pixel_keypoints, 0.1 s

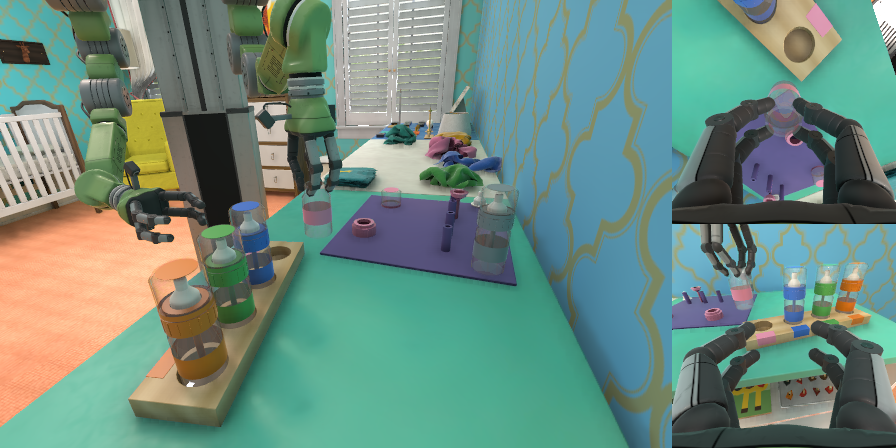R -293 -7 610, 89 27 -37, -45 38 -81, 61, tips 19 -39 147, 18 38 146, -18 38 147, -18 -39 147. L -39 -72 583, 5 91 40, -53 -32 79, 18, tips 19 17 146, 18 -18 146, -18 -20 146, -18 19 146. Base. Camera 322, -5 -91 -40

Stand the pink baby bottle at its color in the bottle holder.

R306470500365481503328507496t500500500i500501500m500500500r500499500 L441345481447446474452451494t500491496i500515495m500514495r500485495 B500500500
